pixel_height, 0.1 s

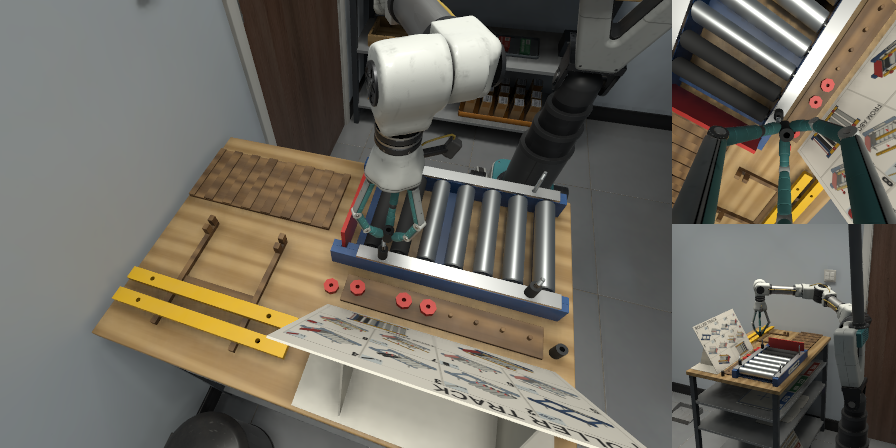R 55 520 341, -1 100 -1, -28 -1 -96, 13, tips 0 -11 199, 13 7 199, -11 7 199. Base. Camera 683, -6 82 57, 100 7 0

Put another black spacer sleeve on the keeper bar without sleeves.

R395193182501500499487t500513496i482489492m517492494 B500500500
